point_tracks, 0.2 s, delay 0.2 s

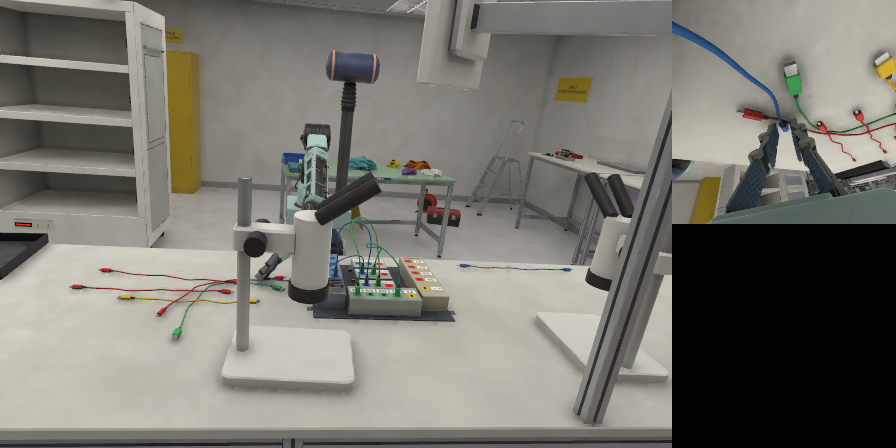R -225 154 1347, -59 64 49, -44 25 -86, 22. Base. Camera 606, 8 -95 -31
0: (283.9, 248.8, 1.288)
1: (267.3, 269.6, 1.365)
2: (259.5, 274.3, 1.329)
base: (0.000, 0.000, 0.000)

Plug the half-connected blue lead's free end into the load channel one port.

0: (284.0, 248.8, 1.288)
1: (265.4, 270.8, 1.356)
2: (261.6, 273.0, 1.339)
